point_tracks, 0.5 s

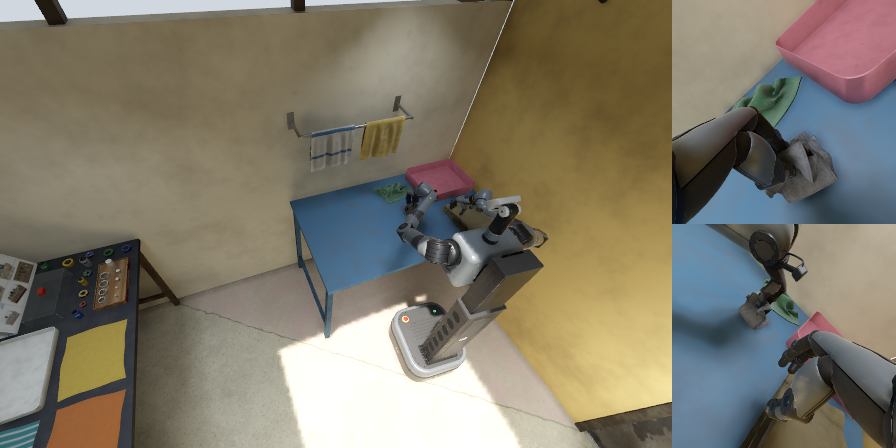R 766 -88 1863, -3 66 75, -57 -63 52, 50, tips 17 13 123, 27 80 125, 6 80 125, -16 80 121. L 521 -140 1996, 0 75 66, 30 63 -71, 4, tips 16 -30 124, 24 -51 125, 6 -51 126, -13 -49 121. Base. Camera 1469, 5 -66 -75
0: (462.5, 195.5, 1.773)
1: (460.1, 212.6, 1.845)
2: (451.4, 205.9, 1.882)
3: (0.017, 0.013, 0.123)
4: (0.027, 0.080, 0.125)
5: (0.006, 0.080, 0.125)
6: (-0.016, 0.080, 0.121)
10: (414.8, 187.9, 1.916)
11: (412.6, 203.5, 1.987)
12: (410.8, 201.4, 2.005)
13: (0.016, -0.030, 0.124)
14: (0.024, -0.051, 0.125)
15: (0.006, -0.051, 0.126)
16: (-0.013, -0.049, 0.121)
base: (0.000, 0.000, 0.000)

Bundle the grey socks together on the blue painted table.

0: (462.6, 195.5, 1.773)
1: (460.1, 212.6, 1.845)
2: (451.4, 205.9, 1.882)
4: (0.026, 0.080, 0.125)
5: (0.006, 0.080, 0.124)
10: (411.2, 186.7, 1.956)
11: (409.5, 202.4, 2.024)
12: (408.1, 200.9, 2.039)
13: (0.023, -0.073, 0.102)
14: (0.022, -0.025, 0.111)
15: (0.006, -0.035, 0.117)
16: (-0.012, -0.048, 0.120)
